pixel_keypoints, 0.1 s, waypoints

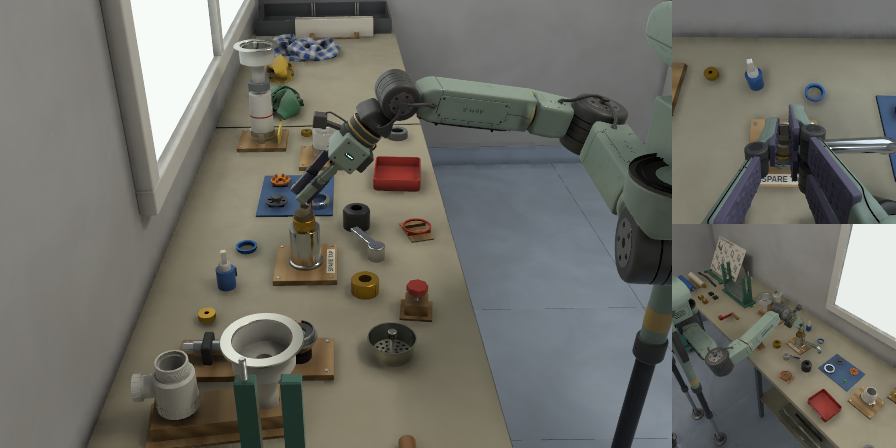R -56 -57 1257, -65 66 37, -1 -50 87, 8. Base. Camera 738, -2 -87 -50

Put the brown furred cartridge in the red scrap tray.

R512367491468441494469434489 B500500500
